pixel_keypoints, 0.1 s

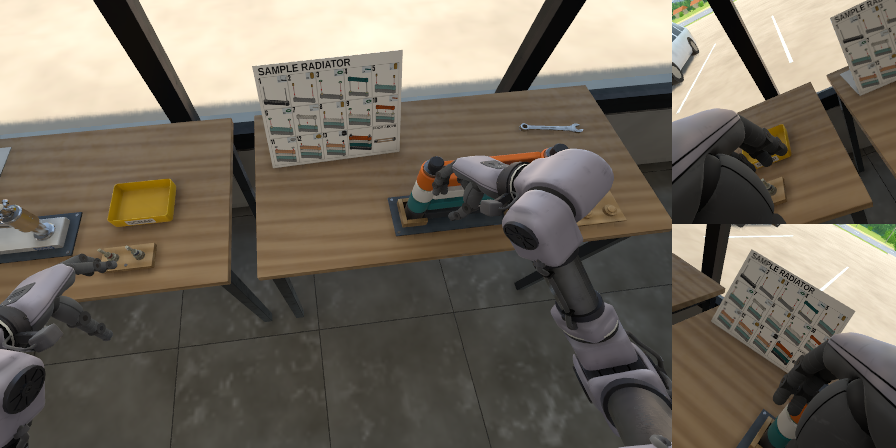R 211 -42 618, -19 48 86, -29 -86 42, 41, tips 15 19 124, 23 75 125, 5 74 125, -11 40 66, -27 38 59. L -382 123 538, 19 37 91, 30 86 -42, 96, tips 15 12 123, 26 -105 124, 5 -106 125, -16 -106 122, -40 -102 103. Base. Head -17 64. Camera 874, 0 -44 -90

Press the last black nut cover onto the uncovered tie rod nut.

done
